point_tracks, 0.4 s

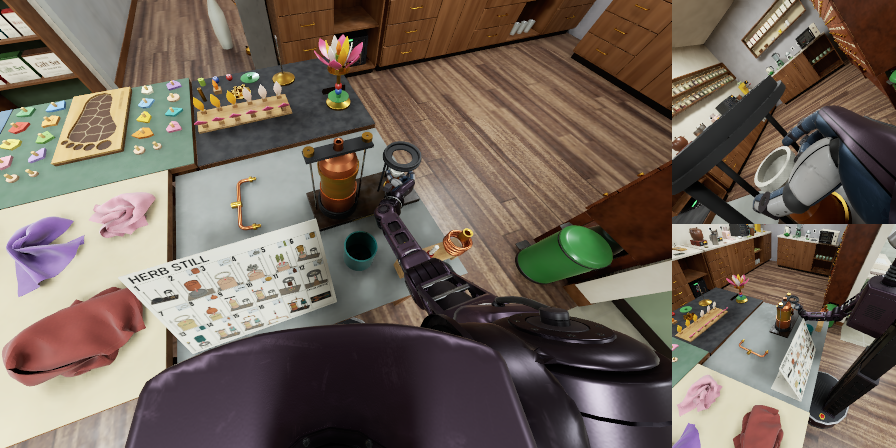R 217 -182 778, -16 -79 59, 99 -15 7, 39, tips 13 4 104, 13 74 106, 5 36 61, -8 34 54, -18 34 48. Base. Camera 716, 0 -47 -88
0: (410.0, 195.3, 0.707)
1: (389.3, 171.6, 0.776)
2: (405.7, 169.3, 0.780)
3: (0.013, 0.004, 0.104)
4: (0.013, 0.074, 0.106)
5: (0.005, 0.036, 0.061)
6: (-0.008, 0.034, 0.054)
7: (-0.018, 0.034, 0.048)
base: (0.000, 0.000, 0.000)

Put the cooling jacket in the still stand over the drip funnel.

0: (414.1, 201.7, 0.684)
1: (392.4, 176.6, 0.752)
2: (409.3, 174.3, 0.757)
4: (0.013, 0.075, 0.106)
5: (0.005, 0.036, 0.062)
6: (-0.008, 0.034, 0.055)
7: (-0.018, 0.033, 0.050)
